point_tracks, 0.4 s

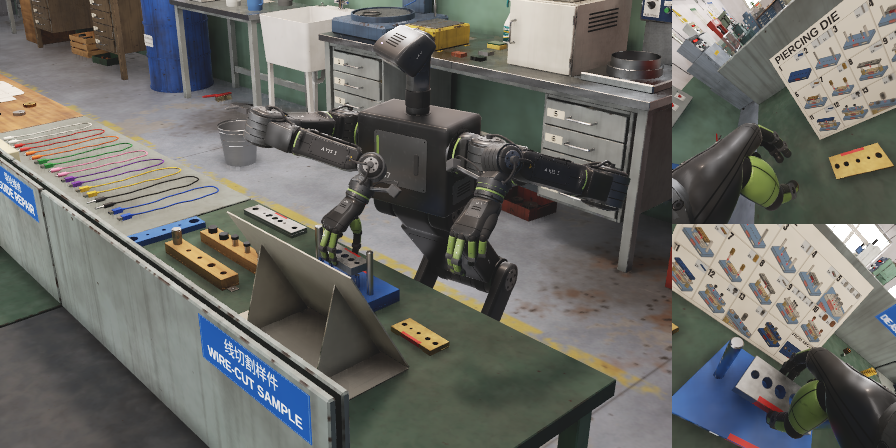R 19 76 1906, 3 92 40, -79 26 -55, 50, tips 15 14 125, 24 79 125, 6 79 125, -10 43 56, -22 42 51. L 259 81 1600, 3 91 41, 63 -34 70, 33, tips 15 -23 124, 23 -70 126, 6 -70 125, -10 -40 66, -21 -39 59. Base. Camera 939, -3 -91 -41
0: (341.4, 208.3, 1.858)
1: (354.1, 250.5, 1.925)
2: (331.2, 258.8, 1.886)
3: (0.015, 0.014, 0.125)
4: (0.024, 0.079, 0.125)
5: (0.006, 0.079, 0.125)
6: (-0.010, 0.043, 0.056)
7: (-0.022, 0.042, 0.051)
10: (466.2, 208.6, 1.551)
11: (470.5, 258.6, 1.619)
12: (457.0, 268.4, 1.582)
13: (0.015, -0.023, 0.124)
14: (0.023, -0.070, 0.126)
15: (0.006, -0.070, 0.125)
16: (-0.010, -0.040, 0.066)
17: (-0.021, -0.039, 0.059)
base: (0.000, 0.000, 0.000)

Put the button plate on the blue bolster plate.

0: (340.8, 210.4, 1.862)
1: (351.2, 253.4, 1.924)
2: (333.4, 260.0, 1.894)
3: (0.019, 0.054, 0.112)
4: (0.022, 0.058, 0.121)
5: (0.005, 0.058, 0.118)
6: (-0.010, 0.042, 0.056)
7: (-0.021, 0.041, 0.052)
10: (466.1, 208.4, 1.551)
11: (470.4, 258.5, 1.619)
12: (456.9, 268.2, 1.582)
14: (0.023, -0.070, 0.125)
